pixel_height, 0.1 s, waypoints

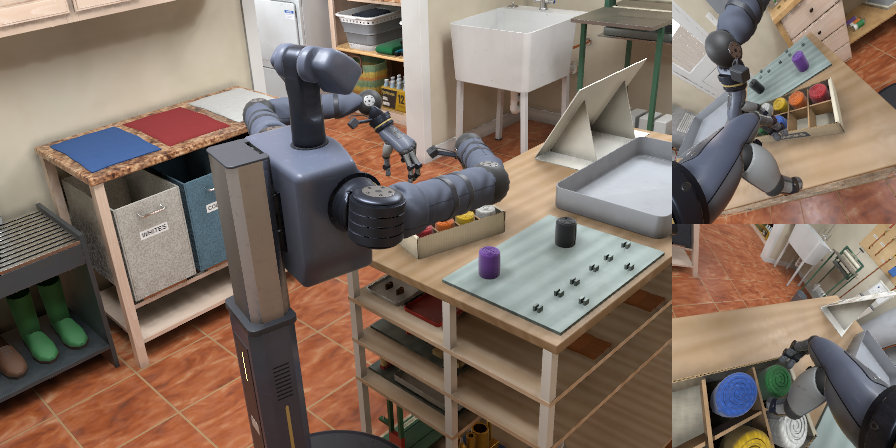R 306 894 1858, 0 100 0, 34 0 94, 56, tips 16 10 124, 24 82 125, 6 80 125, -10 43 56, -22 42 51. L 111 823 1895, 0 100 0, -77 1 63, 67, tips 15 -6 124, 24 -88 126, 7 -88 125, -10 -40 66, -21 -39 59. Base. Camera 973, -4 45 89, 100 9 0

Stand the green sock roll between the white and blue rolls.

R470192093500502500501t500501500i500500500m500503500r501499501l500500500 L401175150500500500501t500500500i500500500m500500500r500500500l500500500 B500500500
